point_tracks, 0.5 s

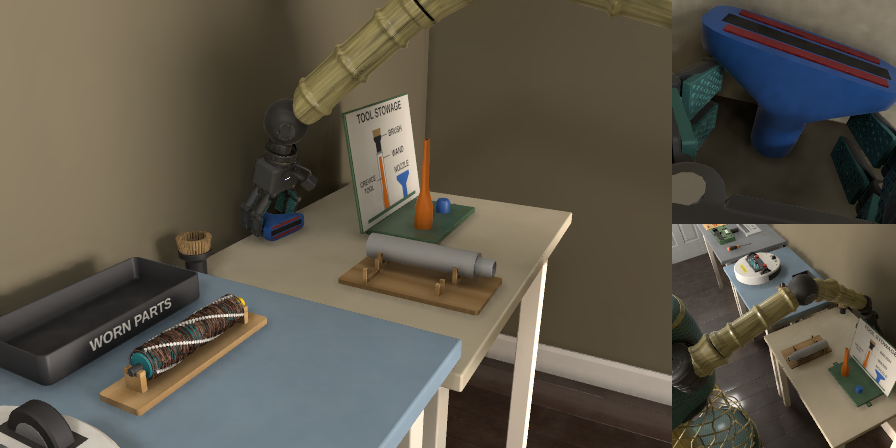R -142 -12 1342, -21 79 58, -62 35 -70, 93. Camera 1230, -1 -94 -34
0: (276.4, 169.8, 1.273)
1: (285.4, 208.5, 1.382)
2: (248.4, 227.0, 1.302)

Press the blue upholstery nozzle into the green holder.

0: (285.0, 169.7, 1.258)
1: (291.7, 209.3, 1.364)
2: (258.0, 226.5, 1.292)
